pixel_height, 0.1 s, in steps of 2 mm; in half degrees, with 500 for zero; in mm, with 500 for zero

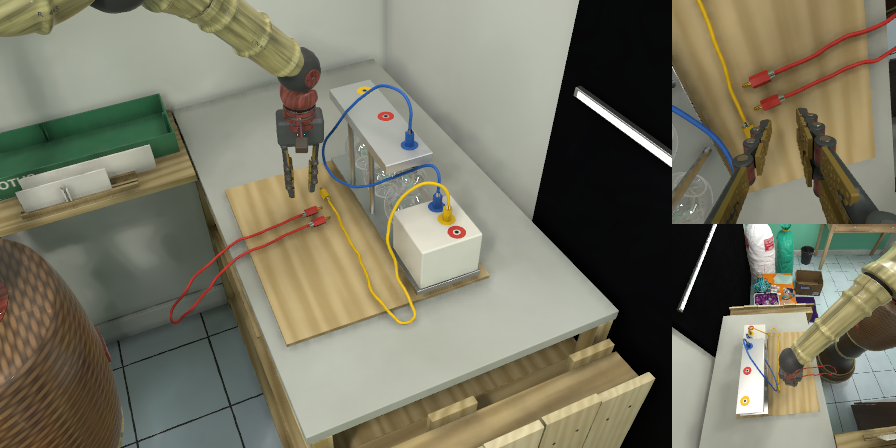R -122 847 1042, -8 100 4, -99 -7 -13, 30. Camera 1773, -4 68 73, 100 6 0

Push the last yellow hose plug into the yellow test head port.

R304185454501475493500
